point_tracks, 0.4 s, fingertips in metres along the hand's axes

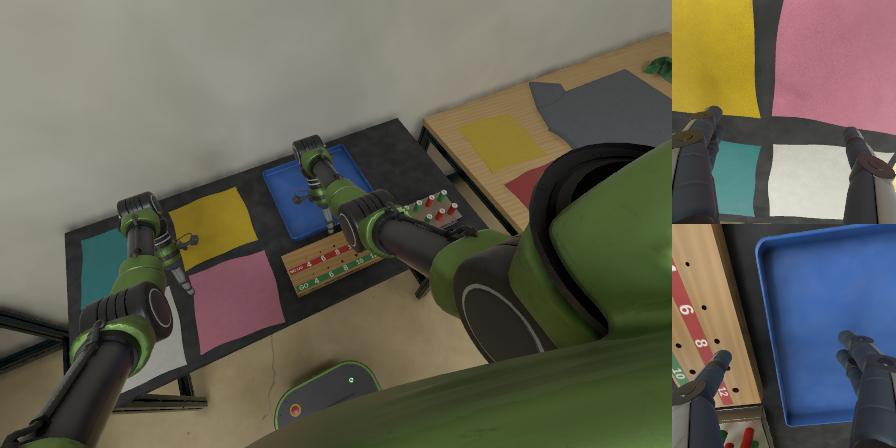R -45 -35 1015, 0 49 87, -41 -80 45, 118, tips 0 -68 146, 12 67 147, -12 67 147. L -444 133 917, 0 50 87, 43 78 -45, 126, tips 0 75 145, 12 -74 147, -12 -74 147. Base. Camera 945, 0 -50 -87
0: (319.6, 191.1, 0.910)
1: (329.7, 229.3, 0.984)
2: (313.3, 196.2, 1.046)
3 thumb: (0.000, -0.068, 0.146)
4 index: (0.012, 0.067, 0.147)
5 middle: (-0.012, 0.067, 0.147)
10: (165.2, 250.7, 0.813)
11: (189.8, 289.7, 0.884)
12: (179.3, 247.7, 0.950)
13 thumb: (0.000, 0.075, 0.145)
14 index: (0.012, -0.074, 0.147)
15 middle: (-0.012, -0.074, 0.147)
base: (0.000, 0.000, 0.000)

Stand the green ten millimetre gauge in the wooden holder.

0: (324.0, 190.0, 0.913)
1: (328.4, 220.7, 1.008)
2: (323.3, 191.9, 1.044)
3 thumb: (0.000, -0.051, 0.146)
4 index: (0.012, 0.049, 0.147)
5 middle: (-0.012, 0.049, 0.147)
10: (164.8, 251.0, 0.813)
11: (189.5, 289.9, 0.884)
12: (179.0, 248.0, 0.950)
